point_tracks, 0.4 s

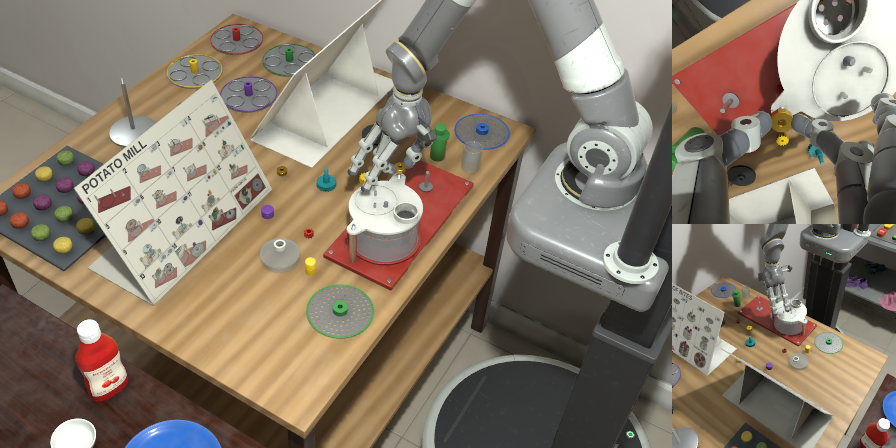R 140 -134 1819, -3 71 71, -88 31 -35, 20, tips 0 -25 176, 30 99 175, 0 18 178, -30 99 175. Camera 1373, 0 -69 -72
0: (403.5, 118.8, 1.734)
1: (406.3, 159.6, 1.826)
2: (390.7, 164.8, 1.812)
3: (0.000, -0.025, 0.176)
4: (0.030, 0.099, 0.175)
5: (0.000, 0.018, 0.178)
6: (-0.030, 0.099, 0.175)

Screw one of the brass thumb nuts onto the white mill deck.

0: (402.7, 123.4, 1.741)
1: (402.5, 164.8, 1.831)
2: (393.0, 168.0, 1.822)
3: (0.000, -0.012, 0.171)
5: (0.000, -0.001, 0.170)
